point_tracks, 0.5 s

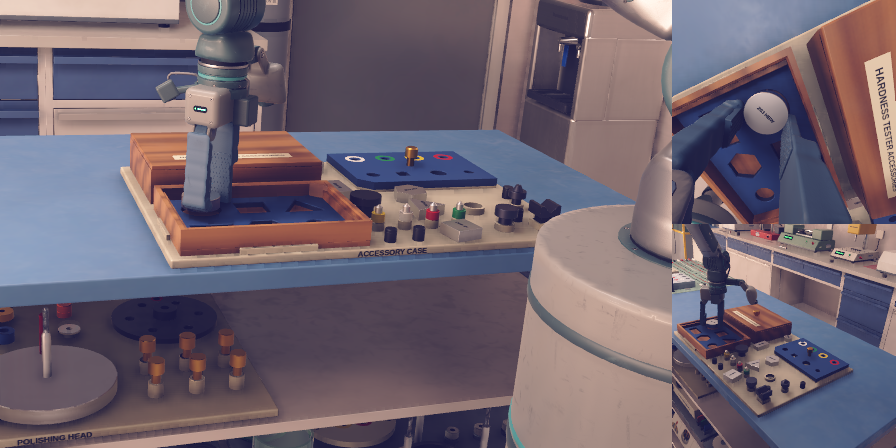R -156 -41 1332, -8 94 33, 34 -29 90, 49. Base. Camera 455, 8 -94 -33
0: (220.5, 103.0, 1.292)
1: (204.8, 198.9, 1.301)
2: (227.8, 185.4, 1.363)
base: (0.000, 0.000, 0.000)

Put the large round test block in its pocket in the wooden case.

0: (221.7, 106.2, 1.294)
1: (207.5, 200.9, 1.308)
2: (227.2, 189.2, 1.361)
